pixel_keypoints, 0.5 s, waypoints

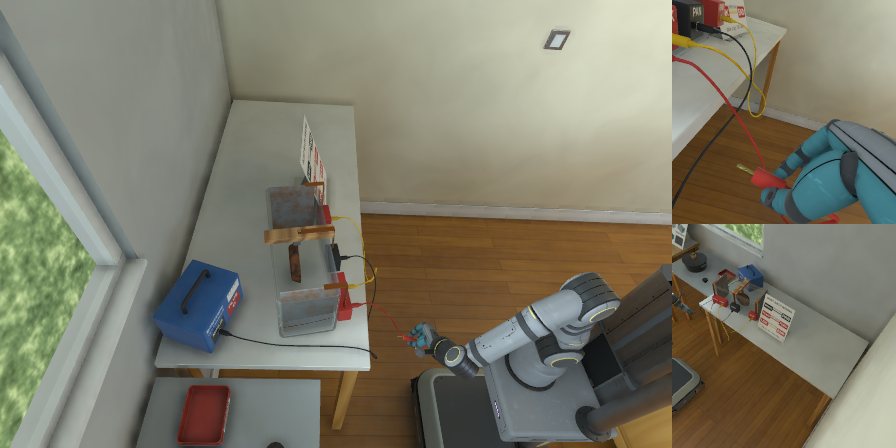R 218 336 1123, -51 47 72, 23 -73 64, 2, tips 13 30 104, 13 50 105, 5 38 52. Base. Camera 1906, 7 -65 -76

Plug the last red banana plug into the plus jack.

R607642467577663472577657467t503520492i504480491m500500500
